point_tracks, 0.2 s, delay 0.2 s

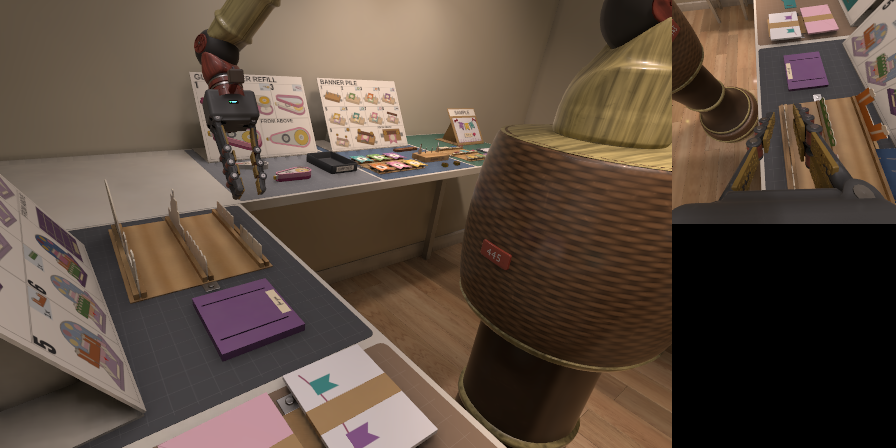R -158 -73 671, 26 95 -18, -87 15 -48, 30. Camera 356, 8 -91 -42
0: (233.4, 123.2, 0.693)
1: (260.6, 181.6, 0.683)
2: (233.7, 184.1, 0.659)

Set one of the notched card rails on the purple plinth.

0: (230.1, 135.2, 0.693)
1: (258.8, 194.1, 0.691)
2: (232.8, 197.6, 0.664)
